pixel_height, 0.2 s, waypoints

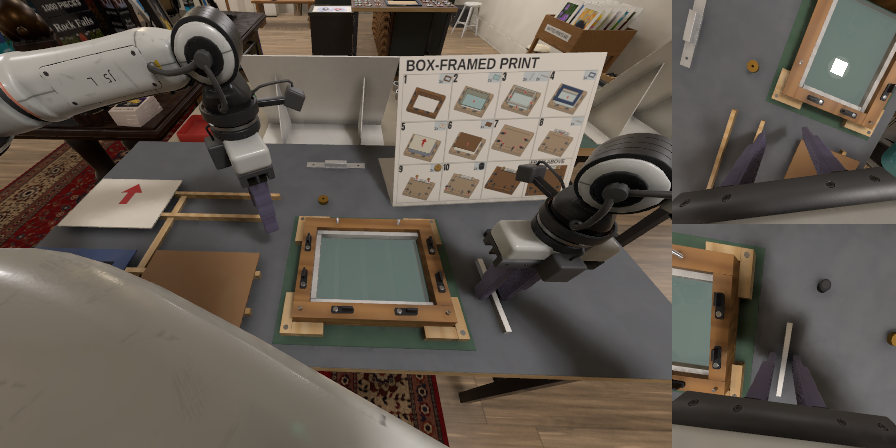R 278 408 187, 0 100 0, 100 0 -3, 30. L -134 339 314, 0 100 0, 47 0 -88, 66. Base. Camera 422, 0 77 64, 100 0 0

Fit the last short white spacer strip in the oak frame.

R493290014500500500477 L263211083 B500500500
